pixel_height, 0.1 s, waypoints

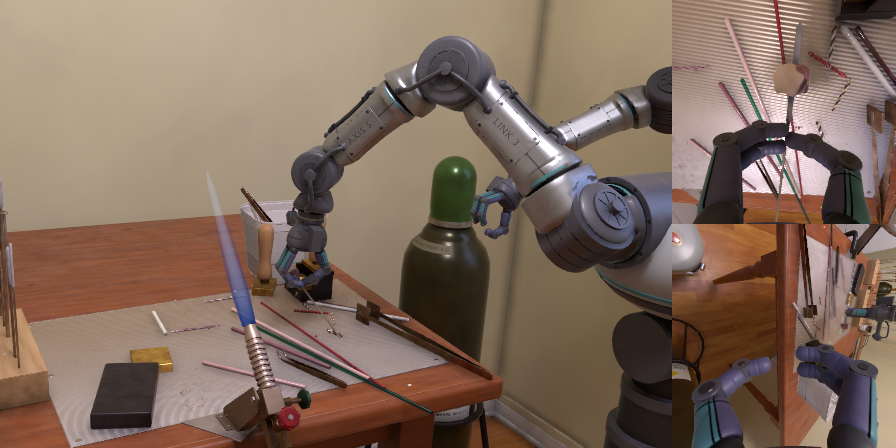R 249 323 1146, -58 71 -40, -58 -70 -40, 18, tips 0 -15 84, 8 14 84, -8 14 85. L -32 379 999, -11 99 3, 93 9 36, 0, tips 0 7 84, 8 -3 85, -8 -3 85. Camera 446, 1 27 96, 100 -5 0

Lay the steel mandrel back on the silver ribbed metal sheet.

R480229123501500499499t500500500i500500501m500500500 L252298062492507520501t500493495i500506496m500505497
